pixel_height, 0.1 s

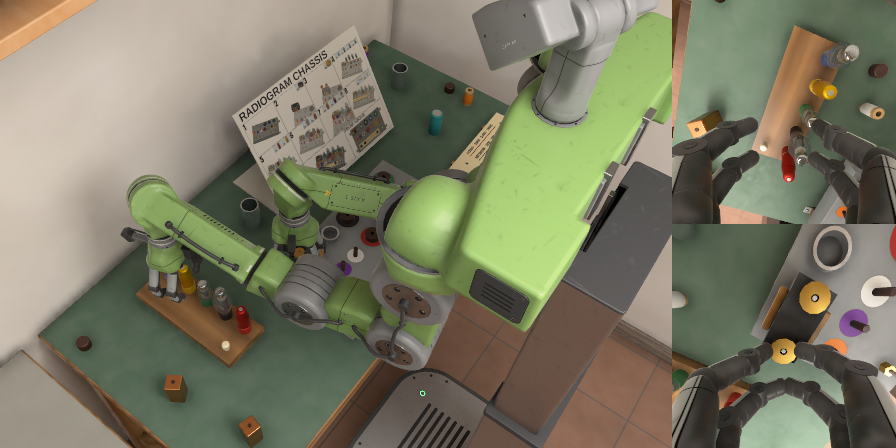R -72 1218 792, 0 100 -1, 99 0 -13, 17, tips 18 -17 145, 18 17 145, -18 5 141, -18 -4 141. L -300 1157 704, 0 100 0, 31 0 95, 50, tips 18 33 147, 18 -33 147, -18 -33 147, -18 33 147. Base. Camera 1341, 1 81 59, 100 -1 0

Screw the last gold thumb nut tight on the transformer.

R293256124501552500485t500534480i500455469m500468478r500531478 L179278184500500500501t500500500i500500500m500500500r500500500 B500500500
